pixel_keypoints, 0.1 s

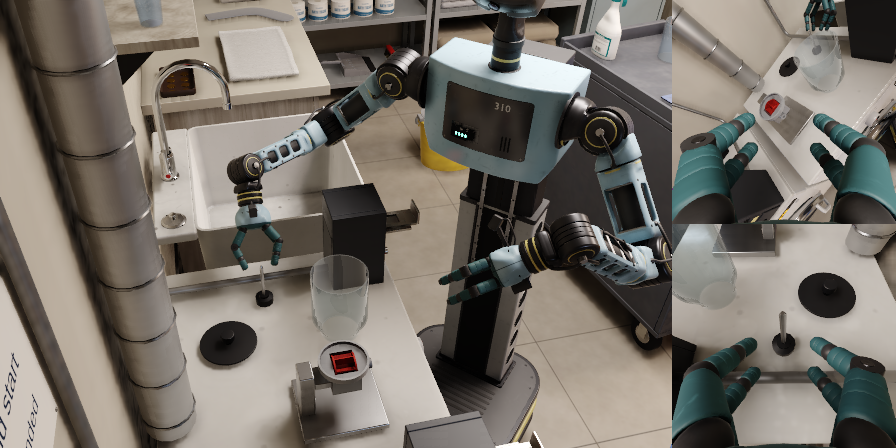R -179 89 1576, 16 99 -7, -98 14 -16, 54, tips 19 -35 131, 19 35 131, -19 35 131, -19 -35 131. L 219 115 1220, -81 41 42, 45 -1 89, 60, tips 19 38 131, 19 -38 131, -19 -38 131, -19 38 131. Base. Camera 1131, -1 -78 -62

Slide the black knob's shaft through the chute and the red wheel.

R415480500440551500406559500t500500500i500500500m500500500r500500500 L641548515590552525574581528t500500500i500500500m500500500r500500500 B500500500
